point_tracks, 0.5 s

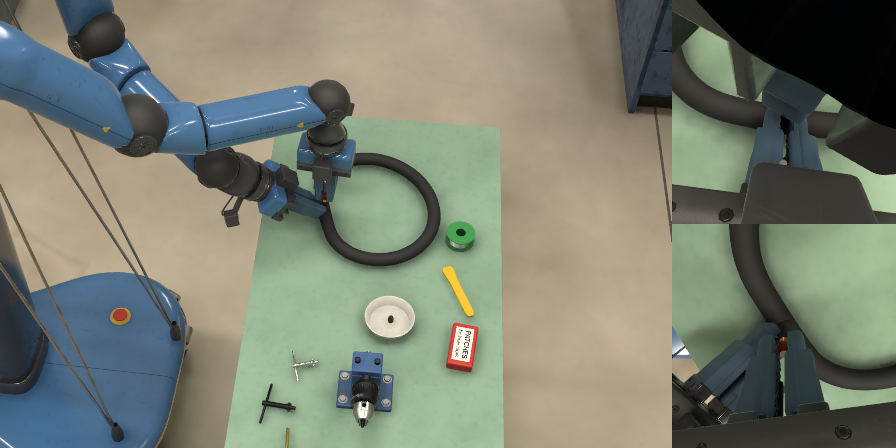R -19 -58 2010, -2 63 78, 98 16 -10, 9. L -37 -31 2038, 74 30 60, 18 77 -62, 8. Base. Camera 1599, 2 -63 -78
0: (325.7, 144.6, 1.917)
1: (316.5, 189.1, 2.012)
2: (332.5, 191.7, 2.009)
10: (263.1, 184.7, 1.966)
11: (315.8, 211.9, 2.030)
12: (313.2, 200.3, 2.047)
base: (0.000, 0.000, 0.000)

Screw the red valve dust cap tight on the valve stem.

0: (325.5, 144.8, 1.916)
1: (319.3, 184.1, 2.019)
2: (329.9, 196.7, 2.001)
10: (263.0, 184.8, 1.967)
11: (315.3, 210.4, 2.033)
12: (313.4, 202.1, 2.045)
